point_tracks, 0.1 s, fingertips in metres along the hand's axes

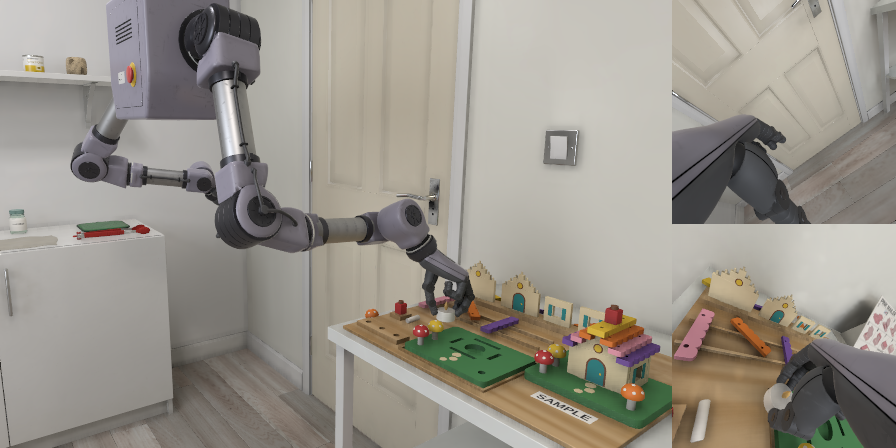R 232 180 1088, -1 98 19, 99 -1 10, 31, tips 15 24 124, 23 70 125, 5 70 125, -12 42 57, -28 39 51. L -332 29 1696, -1 98 19, -81 10 -58, 96, tips 15 12 123, 26 -105 124, 5 -106 125, -16 -106 122, -40 -102 103. Base. Camera 1237, 1 -98 -18
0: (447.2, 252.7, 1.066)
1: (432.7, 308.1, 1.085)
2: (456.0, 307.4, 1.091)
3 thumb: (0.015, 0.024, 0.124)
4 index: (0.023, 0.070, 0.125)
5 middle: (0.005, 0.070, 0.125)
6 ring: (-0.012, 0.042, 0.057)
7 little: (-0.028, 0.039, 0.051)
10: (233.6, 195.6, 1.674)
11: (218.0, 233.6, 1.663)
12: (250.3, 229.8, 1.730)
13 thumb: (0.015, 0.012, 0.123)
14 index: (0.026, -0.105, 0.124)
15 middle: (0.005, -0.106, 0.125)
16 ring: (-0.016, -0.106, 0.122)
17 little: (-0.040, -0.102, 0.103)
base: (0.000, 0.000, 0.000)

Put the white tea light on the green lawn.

0: (461.3, 254.3, 1.012)
1: (449.3, 312.4, 1.032)
2: (466.7, 311.9, 1.036)
3 thumb: (0.016, 0.037, 0.122)
4 index: (0.022, 0.064, 0.124)
5 middle: (0.005, 0.064, 0.123)
6 ring: (-0.012, 0.042, 0.056)
7 little: (-0.027, 0.039, 0.051)
10: (233.7, 195.7, 1.673)
11: (218.0, 233.7, 1.662)
12: (250.3, 229.8, 1.730)
